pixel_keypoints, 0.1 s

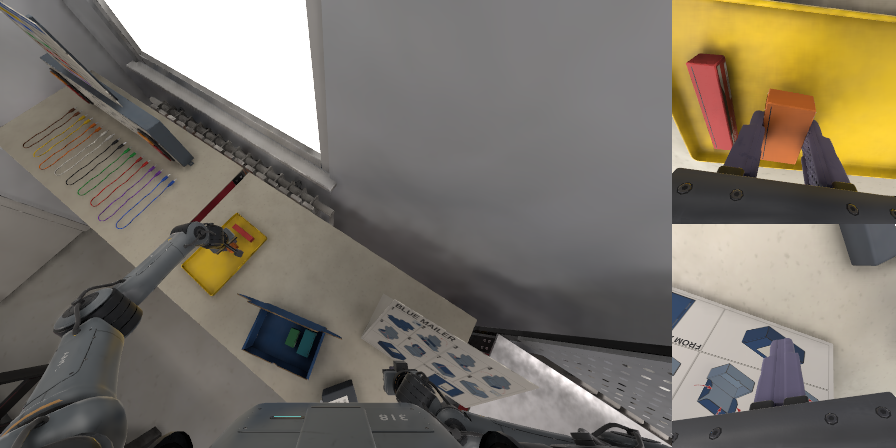R 177 458 692, 0 36 93, -100 0 0, 0. L -455 85 952, -18 20 96, -68 68 -27, 38. Base. Head 0 69. Camera 967, 0 -36 -93

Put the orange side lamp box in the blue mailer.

R567737500561719500552719500 L379528449384539457393527454 B500500500
